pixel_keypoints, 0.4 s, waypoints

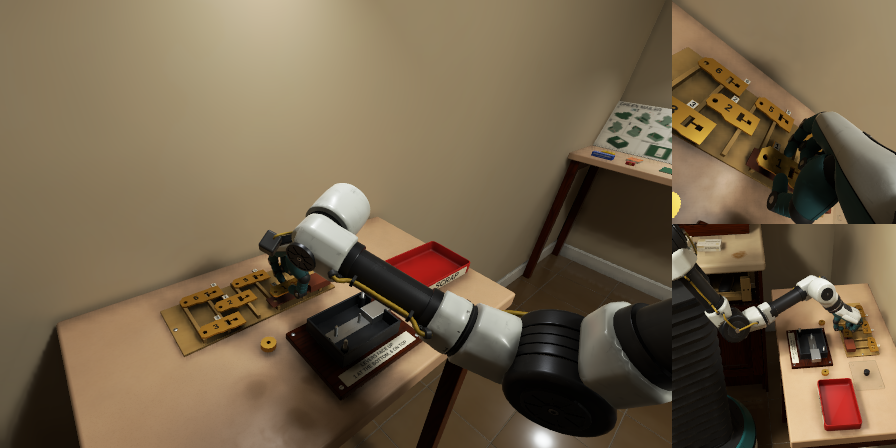R -89 119 643, -9 88 46, -63 -41 66, 12, tips 17 28 107, 17 65 108, 6 45 64, -10 43 56, -22 41 52. Base. Camera 1313, 9 -88 -47

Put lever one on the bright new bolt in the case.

R453503493454592500448585488t501512495i502489495m500500500r500500499l501500501 B500500500
